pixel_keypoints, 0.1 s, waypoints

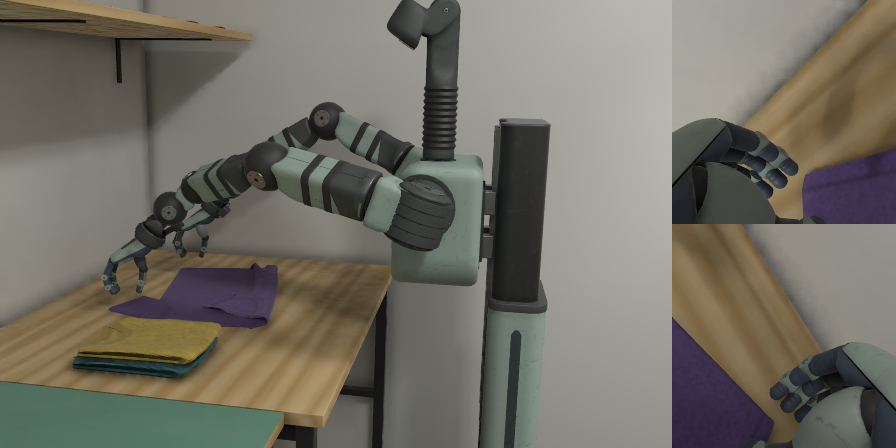R -364 74 1827, -2 98 20, -100 -3 0, 34, tips 13 16 104, 17 62 105, 3 62 105, -11 63 102. L -442 135 1536, -3 98 21, 100 2 2, 34, tips 13 -16 104, 18 -63 105, 4 -63 105, -11 -63 102. Base. Camera 497, 2 -98 -20

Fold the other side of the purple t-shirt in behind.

R354483503367553503343552503t500500500i500500500m500501500r501500500 L290522503305604503277603503t500500500i500500500m500500500r500499500 B500500500
